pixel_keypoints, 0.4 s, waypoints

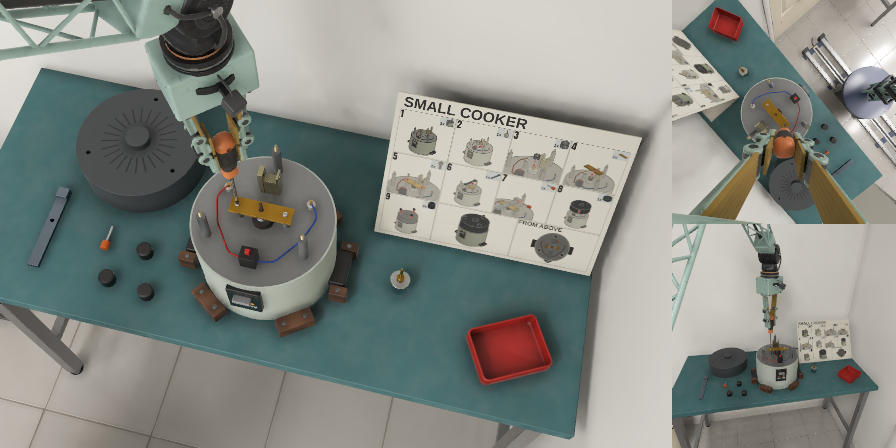R -168 -111 1191, 1 45 89, -88 42 -21, 32. Base. Camera 2141, 0 -44 -90

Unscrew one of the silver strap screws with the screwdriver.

R375324502392386501384399504
